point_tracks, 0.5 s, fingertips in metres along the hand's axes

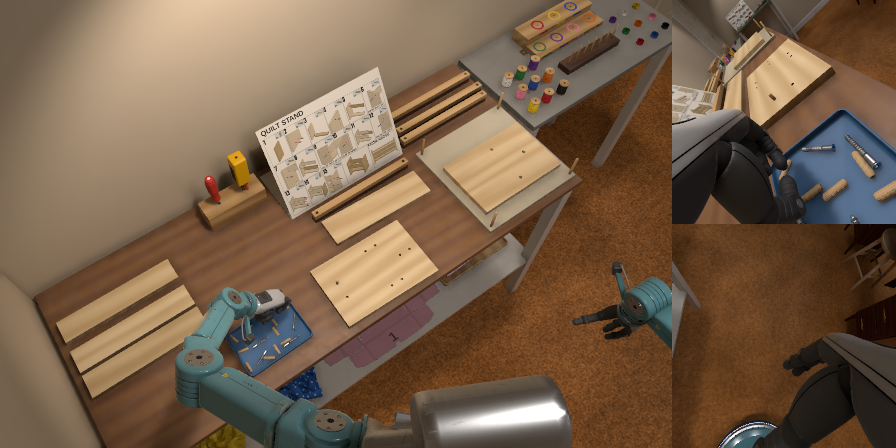R 599 239 1421, -57 38 73, 82 28 49, 96, tips 15 -12 123, 21 104 125, 4 107 125. L -162 243 1642, 4 50 86, -77 57 -29, 3, tips 17 -32 105, 19 -57 105, 6 -43 73. Base. Camera 2397, -2 -51 -86
0: (640.8, 311.8, 1.333)
1: (577.0, 320.8, 1.392)
2: (607.6, 330.7, 1.449)
3 thumb: (0.015, -0.012, 0.123)
4 index: (0.021, 0.104, 0.125)
5 middle: (0.004, 0.107, 0.125)
10: (268.4, 295.7, 1.538)
11: (271.2, 316.0, 1.638)
12: (278.0, 310.8, 1.645)
13 thumb: (0.017, -0.032, 0.105)
14 index: (0.019, -0.057, 0.105)
15 middle: (0.006, -0.043, 0.073)
base: (0.000, 0.000, 0.000)

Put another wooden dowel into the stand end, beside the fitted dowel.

0: (640.8, 311.8, 1.333)
1: (577.1, 320.9, 1.392)
2: (607.6, 330.7, 1.449)
4 index: (0.021, 0.106, 0.124)
10: (264.9, 296.8, 1.549)
11: (266.0, 317.5, 1.648)
12: (273.8, 312.0, 1.656)
13 thumb: (0.017, -0.032, 0.107)
14 index: (0.018, -0.063, 0.108)
15 middle: (0.005, -0.043, 0.074)
